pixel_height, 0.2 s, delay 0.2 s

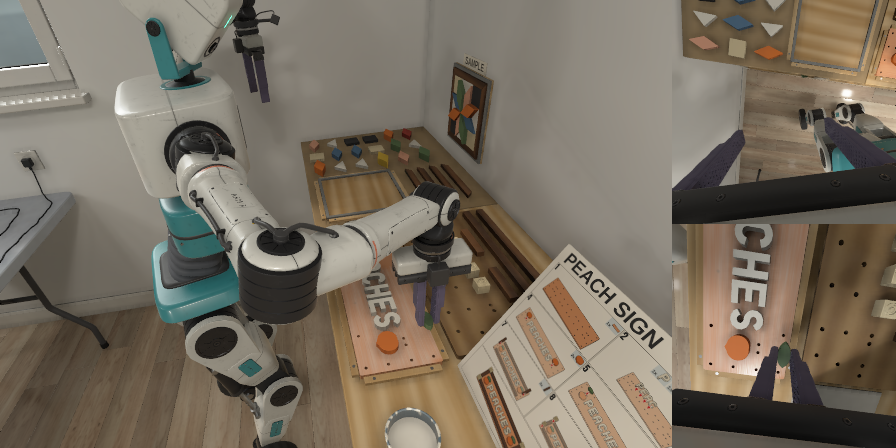R 133 584 514, 1 100 0, 99 -1 14, 19. L -264 314 1205, 0 100 0, 42 0 -91, 128. Base. Camera 635, -4 56 82, 100 8 0

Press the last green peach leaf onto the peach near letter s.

R404328036500500501489 L258092321500500500500 B500500500
